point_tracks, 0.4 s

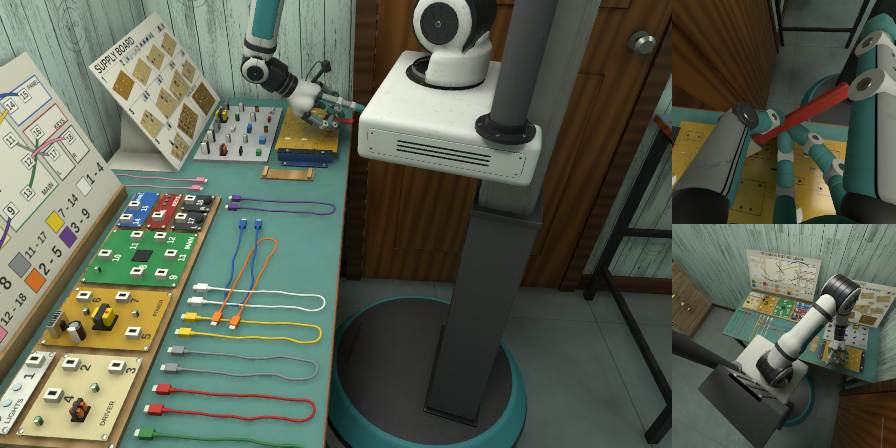R 4 -274 1307, 77 42 49, -47 88 -2, 9, tips 0 -12 146, 100 -32 140, 6 11 145, -5 11 145, -63 -21 147. Base. Camera 1461, 1 -78 -62
0: (299.9, 93.5, 1.249)
1: (339.2, 113.5, 1.308)
2: (334.0, 123.2, 1.307)
3: (0.000, -0.012, 0.146)
4: (0.100, -0.032, 0.140)
5: (0.006, 0.011, 0.145)
6: (-0.005, 0.011, 0.145)
7: (-0.063, -0.021, 0.147)
base: (0.000, 0.000, 0.000)

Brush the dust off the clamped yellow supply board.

0: (299.7, 95.4, 1.241)
1: (339.8, 114.3, 1.300)
2: (333.5, 126.4, 1.299)
3: (0.000, 0.018, 0.121)
4: (0.099, -0.033, 0.140)
5: (-0.006, -0.013, 0.127)
6: (0.008, -0.013, 0.126)
7: (-0.061, -0.019, 0.145)
